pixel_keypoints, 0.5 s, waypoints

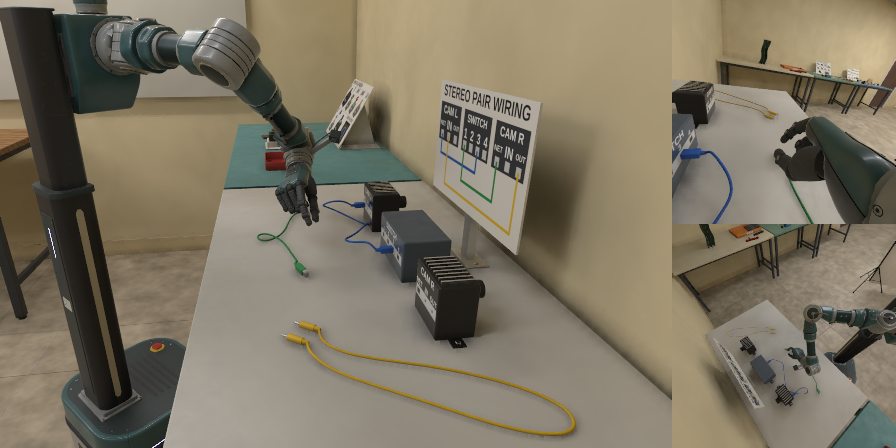R -50 -10 1011, 34 94 -7, -37 6 -93, 0, tips 24 54 119, 22 86 126, 5 40 64, -10 37 58, -21 38 54. Base. Camera 463, 0 -93 -37

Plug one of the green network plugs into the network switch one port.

R465420506470499489462499496t500501500i500501500m500500500r499500501l501500501 B500500500
